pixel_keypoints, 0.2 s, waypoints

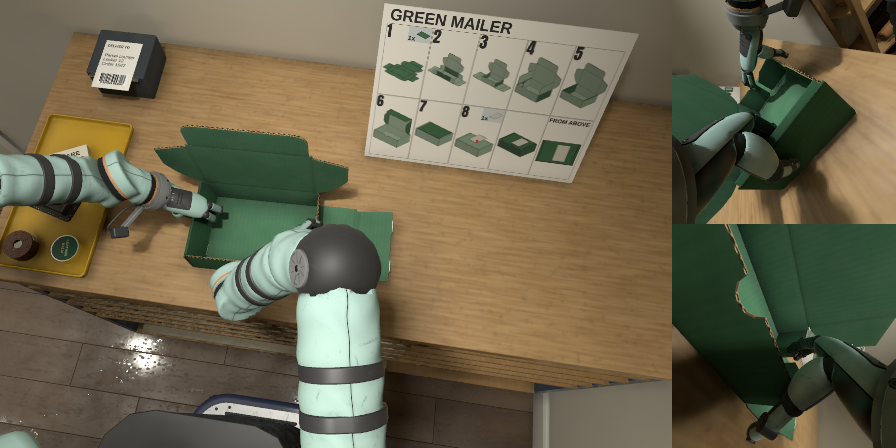R -48 62 947, 50 31 81, 21 -95 24, 81, tips 12 -17 100, 19 96 100, 1 97 101. L -254 -14 980, 1 21 98, -100 -8 2, 13, tips 13 -28 103, 18 -53 105, 3 -54 105. Base. Camera 950, 0 -35 -94

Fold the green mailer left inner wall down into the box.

R434522502467590502479511502t500501500i498499500m503498501 L348464500362488500372489500t504472486i499519492m501511495 B500499500
